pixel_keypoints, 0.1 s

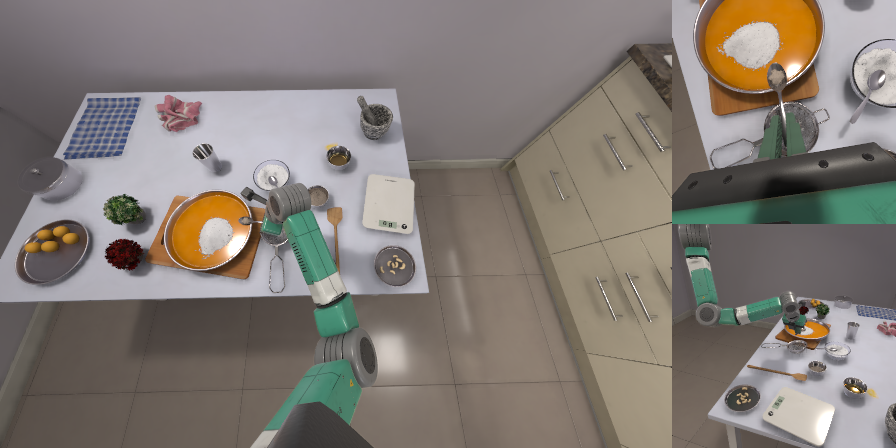R -214 -7 693, -50 19 84, 15 -94 31, 8. Camera 768, 0 -36 -93

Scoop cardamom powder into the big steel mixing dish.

R416471479416499493416490489
